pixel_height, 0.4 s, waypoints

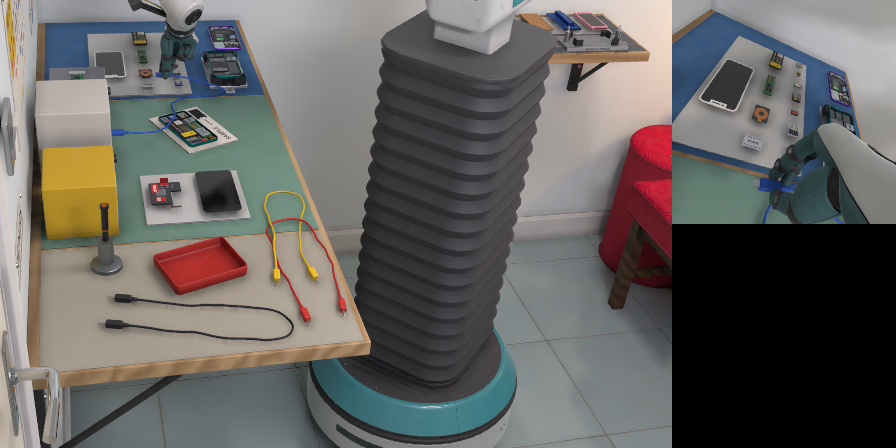R -316 934 1981, -19 98 -7, -2 7 100, 7, tips 14 35 124, 24 55 127, 7 58 125, -10 43 56, -22 42 51. Base. Camera 1020, 5 56 83, 100 -8 0

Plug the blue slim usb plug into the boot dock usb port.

R165070086500500500493t503513496i498491497m500495498r500500500l501500500 B495444529
